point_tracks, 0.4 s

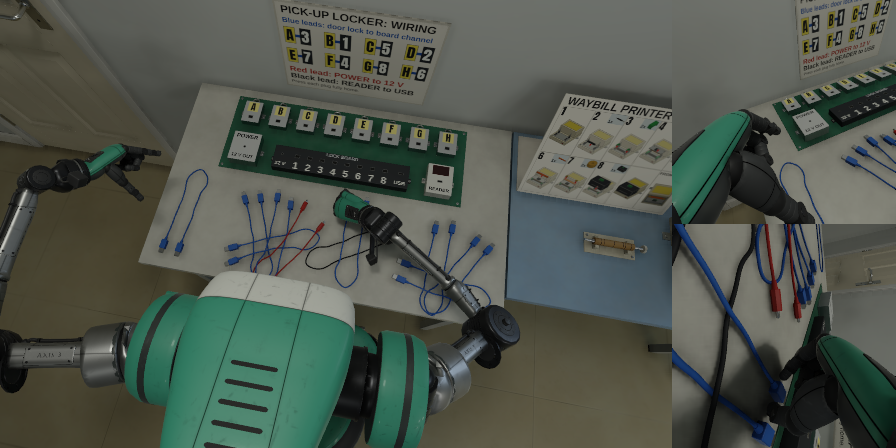R 40 -58 1125, 12 -33 94, -98 -18 6, 17, tips 15 24 124, 15 69 125, 6 43 75, -10 40 66, -21 39 60. L -456 -120 932, 50 32 81, -26 94 -21, 72, tips 15 12 123, 15 -106 124, 6 -44 74, -10 -40 66, -21 -39 60. Base. Camera 1061, 0 -32 -95
0: (344.8, 215.7, 1.012)
1: (355.0, 204.1, 1.124)
2: (342.5, 201.9, 1.126)
3: (0.015, 0.024, 0.124)
4: (0.015, 0.069, 0.125)
5: (0.006, 0.043, 0.075)
6: (-0.010, 0.040, 0.066)
7: (-0.021, 0.039, 0.060)
10: (97.5, 150.0, 0.835)
11: (139.9, 190.9, 0.922)
12: (153.7, 156.2, 0.942)
13: (0.015, 0.012, 0.123)
14: (0.015, -0.106, 0.124)
15: (0.006, -0.044, 0.074)
16: (-0.010, -0.040, 0.066)
17: (-0.021, -0.039, 0.060)
base: (0.000, 0.000, 0.000)

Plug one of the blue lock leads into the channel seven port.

0: (344.8, 215.8, 1.014)
1: (353.6, 204.2, 1.126)
2: (344.0, 202.5, 1.128)
3: (0.014, 0.030, 0.124)
4: (0.015, 0.064, 0.125)
10: (97.8, 149.8, 0.836)
11: (140.1, 190.7, 0.923)
12: (153.9, 156.1, 0.942)
14: (0.016, -0.106, 0.124)
